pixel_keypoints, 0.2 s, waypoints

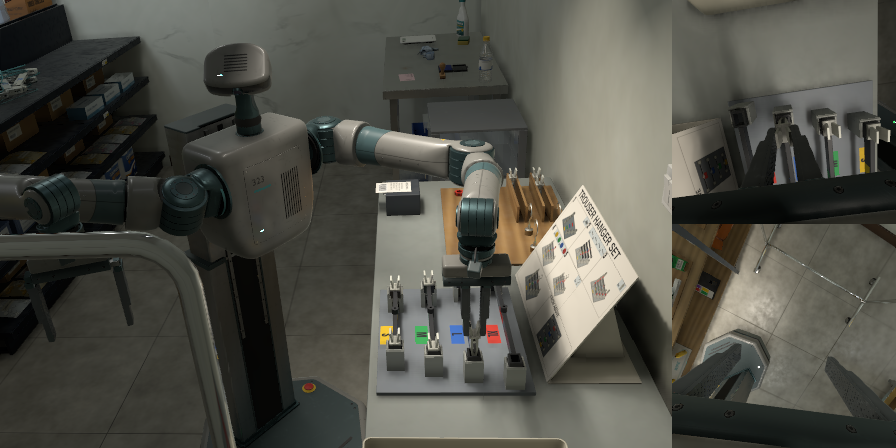R -454 187 1204, 7 88 46, -96 18 -20, 128. L 285 214 1339, 8 88 47, -99 3 11, 22. Base. Camera 974, -8 -88 -47

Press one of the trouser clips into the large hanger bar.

R239567500296635501214663499 L638583500631655500641654501 B500499499
